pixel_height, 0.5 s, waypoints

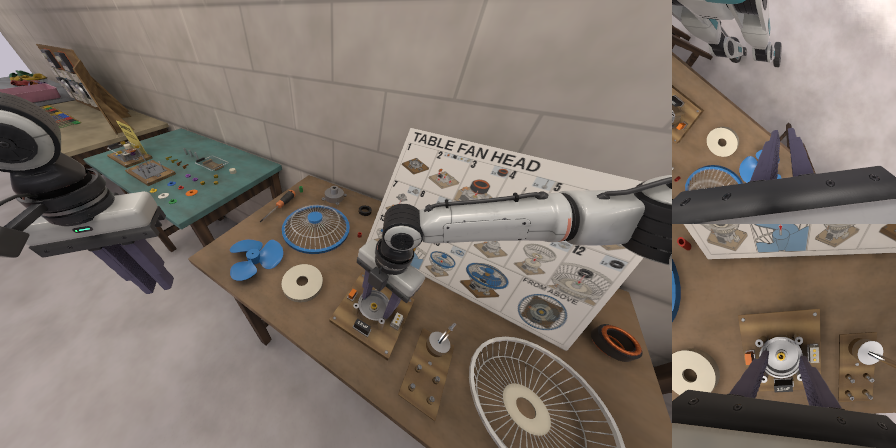R 100 514 270, -3 100 1, 69 3 -72, 55. L -312 340 217, 0 100 0, -96 0 -28, 17. Base. Camera 569, 0 68 73, 100 0 0

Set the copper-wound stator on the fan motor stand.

R382296076500506500485 L156281228500500500500
